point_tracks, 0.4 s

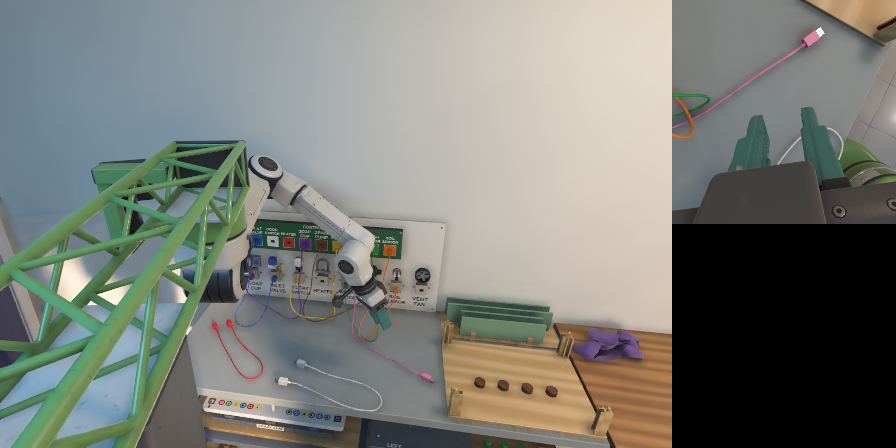R 132 278 1174, 41 83 39, 43 20 -88, 30. Base. Camera 930, 0 -91 -42
0: (365.5, 288.1, 1.128)
1: (376.9, 316.8, 1.196)
2: (386.1, 324.0, 1.152)
base: (0.000, 0.000, 0.000)

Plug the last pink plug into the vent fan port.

0: (382.0, 295.8, 1.140)
1: (394.2, 326.4, 1.198)
2: (396.8, 336.1, 1.151)
